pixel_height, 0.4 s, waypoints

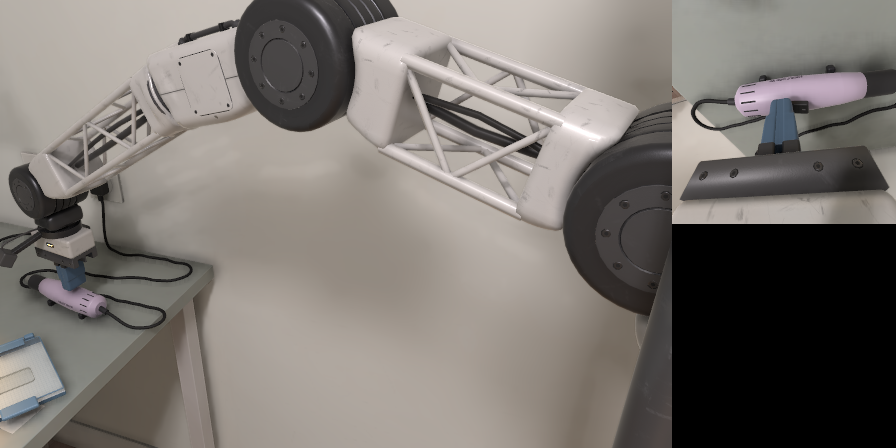R -483 595 915, 0 100 0, -88 0 47, 0. Camera 662, 0 47 88, 100 1 0

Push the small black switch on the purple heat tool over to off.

R065250128500500500540
